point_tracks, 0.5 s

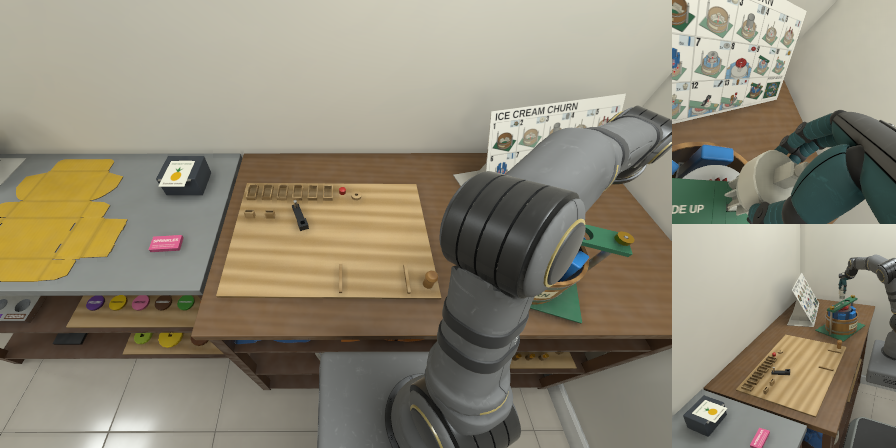R 476 -54 584, 0 61 79, 83 -44 34, 40, tips 13 13 105, 20 66 106, 5 66 105. Base. Head 0 52. Camera 1543, 0 -61 -79
0: (625.0, 145.4, 0.490)
1: (569.1, 201.9, 0.574)
2: (586.1, 189.4, 0.595)
3: (0.013, 0.013, 0.105)
4: (0.020, 0.066, 0.106)
5: (0.005, 0.066, 0.105)
base: (0.000, 0.000, 0.000)
head: (-0.001, 0.909)

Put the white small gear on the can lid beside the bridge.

0: (656.4, 166.2, 0.492)
1: (598.0, 217.4, 0.579)
2: (610.0, 207.4, 0.595)
3: (0.014, 0.033, 0.101)
4: (0.019, 0.056, 0.104)
5: (0.005, 0.057, 0.103)
head: (-0.003, 0.908)
